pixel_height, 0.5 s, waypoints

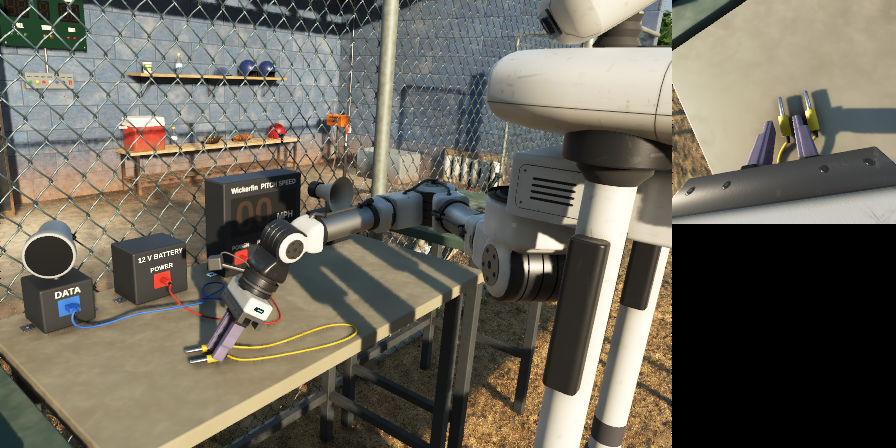R -191 475 825, -49 84 -24, -44 -1 90, 26. Base. Camera 500, 1 28 96, 100 -4 0

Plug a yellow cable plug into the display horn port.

R217351017499500503500 B500500500
